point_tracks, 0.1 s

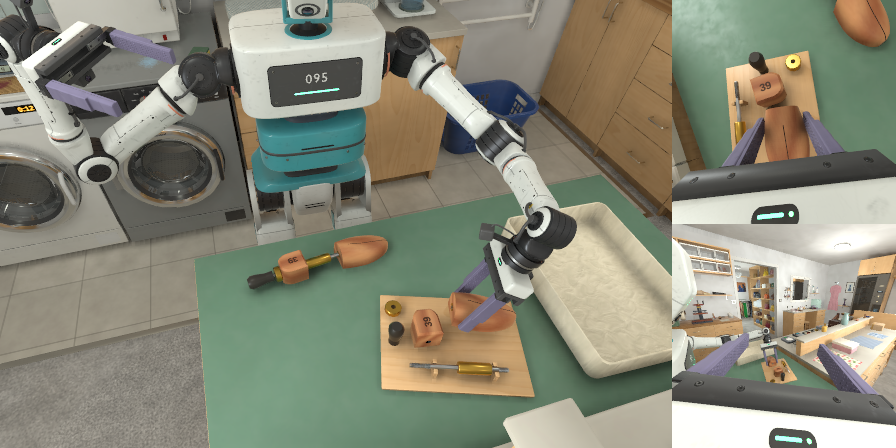R -306 -226 686, 92 33 -21, -39 76 -52, 128. L 265 179 914, -40 67 63, 5 -67 74, 70. Base. Camera 1687, 0 -68 -74
0: (78.5, 59.2, 0.711)
1: (167.6, 52.7, 0.725)
2: (108.4, 108.2, 0.648)
10: (498.8, 274.5, 0.839)
11: (458.6, 291.7, 0.947)
12: (465.8, 326.9, 0.880)
base: (0.000, 0.000, 0.000)

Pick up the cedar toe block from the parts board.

0: (78.6, 59.1, 0.711)
1: (167.7, 52.6, 0.725)
2: (108.4, 108.1, 0.648)
10: (492.6, 262.6, 0.840)
11: (452.7, 291.5, 0.932)
12: (460.1, 318.0, 0.863)
